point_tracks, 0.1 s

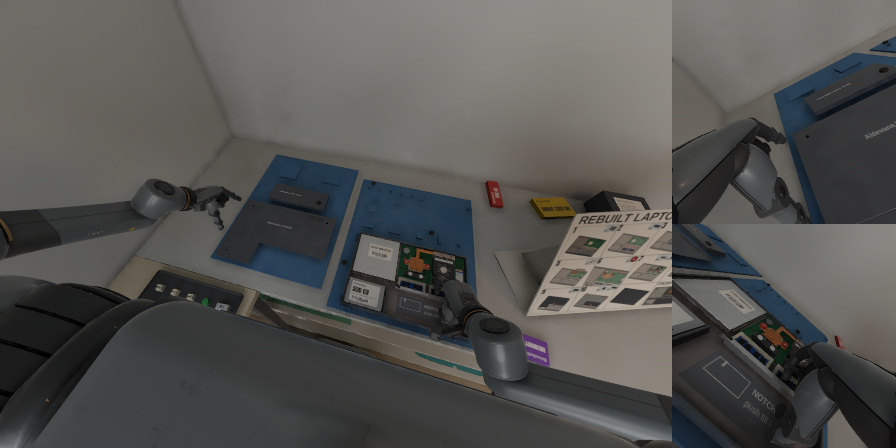R 278 208 598, 1 50 86, 19 -85 49, 18, tips 17 22 108, 26 71 109, 6 44 75, -13 40 67. L -356 -42 741, 19 55 81, -17 83 -53, 71, tips 17 13 122, 29 -104 124, 6 -44 75, -13 -40 67. Base. Head 15 57. Camera 642, 0 -55 -84
0: (460.3, 290.2, 0.494)
1: (439.5, 308.6, 0.589)
2: (438.9, 293.9, 0.607)
3: (0.017, 0.022, 0.108)
4: (0.026, 0.071, 0.109)
5: (0.006, 0.044, 0.075)
6: (-0.013, 0.040, 0.067)
10: (203.3, 185.1, 0.644)
11: (221.4, 221.5, 0.717)
12: (233.0, 199.5, 0.765)
13: (0.017, 0.013, 0.122)
14: (0.029, -0.104, 0.124)
15: (0.006, -0.044, 0.075)
16: (-0.013, -0.040, 0.067)
base: (0.000, 0.000, 0.000)
head: (0.270, 0.990)

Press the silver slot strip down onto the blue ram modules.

0: (459.9, 291.4, 0.495)
1: (439.1, 309.6, 0.589)
2: (438.5, 294.8, 0.608)
10: (203.3, 185.2, 0.644)
11: (221.4, 221.5, 0.717)
12: (233.0, 199.5, 0.765)
14: (0.029, -0.106, 0.124)
head: (0.272, 0.990)
